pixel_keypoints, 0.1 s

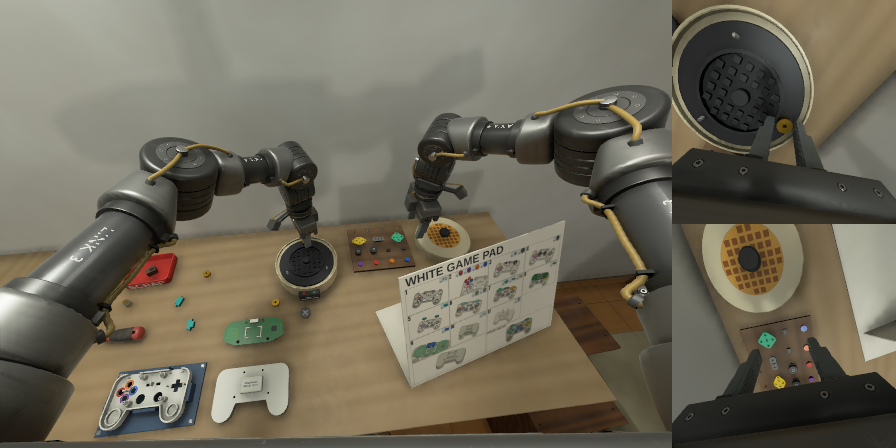R 233 2 742, 2 65 76, 12 75 -65, 64. L -95 48 785, 1 66 75, -47 -66 59, 28. Base. Camera 700, -2 -65 -76

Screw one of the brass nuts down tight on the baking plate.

R588454500573484500583516500 L464481500463518492475526506 B500500500
